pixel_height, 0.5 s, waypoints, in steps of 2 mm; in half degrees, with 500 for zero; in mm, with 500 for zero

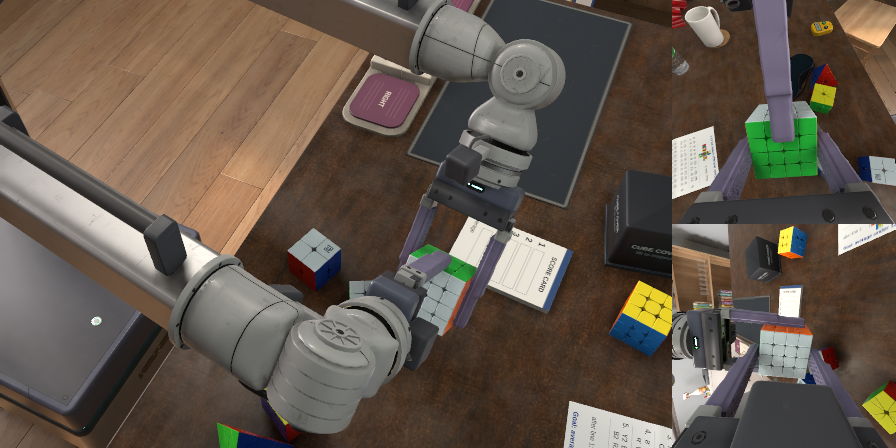R 85 611 365, 41 64 65, -33 77 -55, 64. L 95 640 378, -34 76 -55, -85 0 53, 61. Camera 1573, 0 80 59, 100 0 0

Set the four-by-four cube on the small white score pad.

R425293481500500500505 L430297466504491506491
